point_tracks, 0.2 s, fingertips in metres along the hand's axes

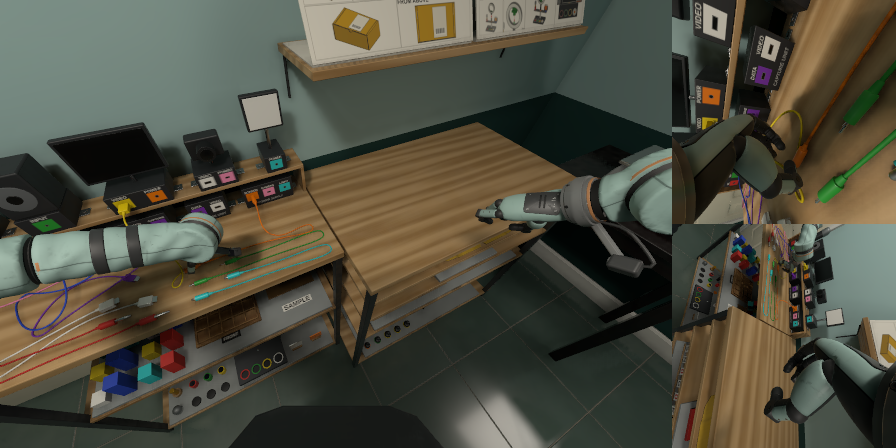R 294 1 449, 16 29 94, -93 -28 25, 14, tips 14 20 91, 14 58 92, 6 36 62. L -361 100 606, -37 78 51, 54 63 -56, 9, tips 14 -24 90, 15 -55 91, 6 -36 62. Base. Head 0 41. Camera 1365, 0 -66 -75
0: (538.4, 198.2, 0.336)
1: (508.3, 226.5, 0.445)
2: (487.7, 221.2, 0.453)
3 thumb: (0.014, 0.020, 0.091)
4 index: (0.014, 0.058, 0.092)
5 middle: (0.006, 0.036, 0.062)
10: (190.6, 226.0, 0.545)
11: (188.3, 268.3, 0.598)
12: (185.8, 259.6, 0.615)
13 thumb: (0.014, -0.024, 0.090)
14 index: (0.015, -0.055, 0.091)
15 middle: (0.006, -0.036, 0.062)
base: (0.000, 0.000, 0.000)
head: (0.000, 0.721)

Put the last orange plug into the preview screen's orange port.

0: (538.3, 198.1, 0.336)
1: (508.5, 226.5, 0.445)
2: (487.5, 221.1, 0.453)
5 middle: (0.006, 0.036, 0.063)
10: (195.8, 230.8, 0.560)
11: (193.1, 271.2, 0.614)
12: (190.7, 263.4, 0.629)
13 thumb: (0.014, -0.026, 0.089)
14 index: (0.015, -0.052, 0.090)
15 middle: (0.006, -0.036, 0.061)
